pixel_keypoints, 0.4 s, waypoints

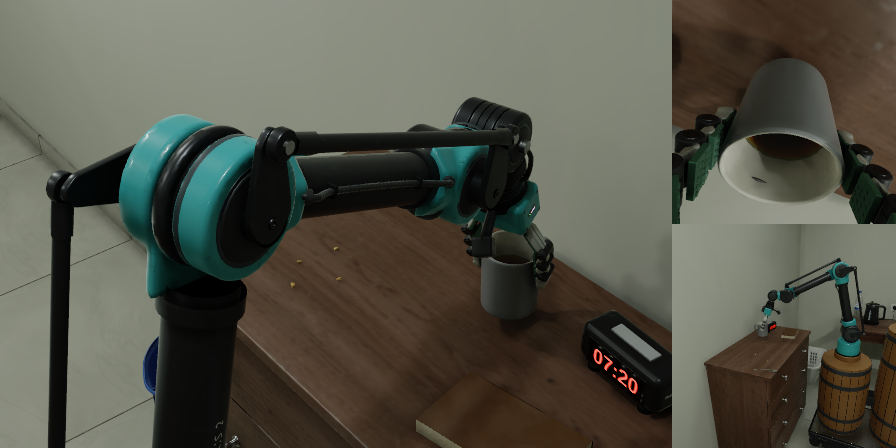R 230 54 1441, 21 61 76, -83 -30 47, 77. Camera 988, -3 -81 -58

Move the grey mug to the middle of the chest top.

R608471506646570509593539504
